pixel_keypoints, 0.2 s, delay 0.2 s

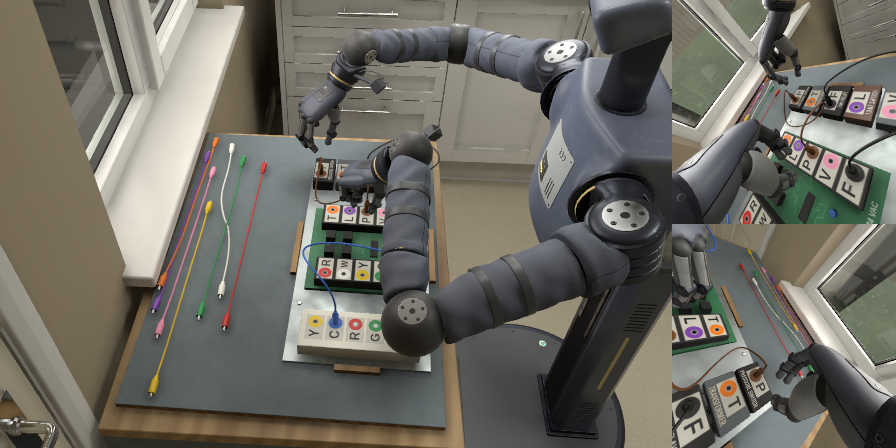R -34 -180 1404, -1 70 71, -87 35 -35, 22, tips 15 28 124, 24 65 125, 6 65 125, -10 40 66, -21 39 60. L 56 -41 1266, 0 70 71, 77 46 -45, 22, tips 15 -28 124, 23 -65 126, 7 -66 125, -10 -40 66, -21 -39 59. Base. Camera 977, 1 -70 -71

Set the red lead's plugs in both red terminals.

R486283512495348511478357511t500500500i500500500m500500500r500500500l500500500 L531411465536488468521475467t500500500i500500500m500500500r500500500l500500500 B500500500
